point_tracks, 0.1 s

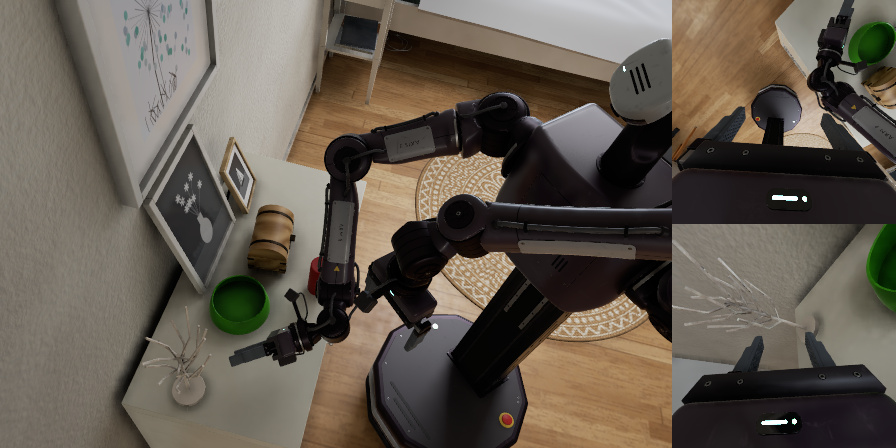R -202 276 1116, -95 31 -5, -3 7 100, 60. L 94 157 925, -11 58 81, -53 -72 44, 110. Camera 1190, 12 -58 -81
0: (292.6, 337.5, 1.123)
1: (234.5, 359.5, 1.076)
2: (240.2, 352.9, 1.156)
10: (404.7, 280.1, 0.829)
11: (368.3, 285.4, 0.954)
12: (411.9, 345.8, 0.897)

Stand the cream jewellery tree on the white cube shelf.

0: (290.4, 341.7, 1.124)
1: (233.5, 367.0, 1.075)
2: (236.4, 354.5, 1.154)
10: (404.9, 280.1, 0.829)
11: (368.4, 285.3, 0.954)
12: (412.0, 345.7, 0.897)
